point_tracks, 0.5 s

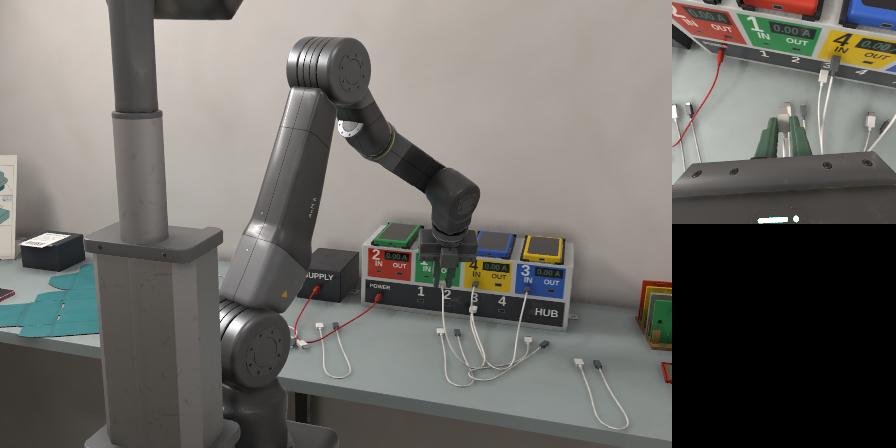R 219 116 1499, 0 76 65, 100 2 -2, 15. Base. Camera 641, 1 -96 -27
0: (447.6, 235.5, 1.421)
1: (433.1, 279.2, 1.499)
2: (450.2, 279.6, 1.499)
base: (0.000, 0.000, 0.000)

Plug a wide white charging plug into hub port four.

0: (492.6, 249.2, 1.437)
1: (484.7, 291.7, 1.516)
2: (494.7, 292.7, 1.512)
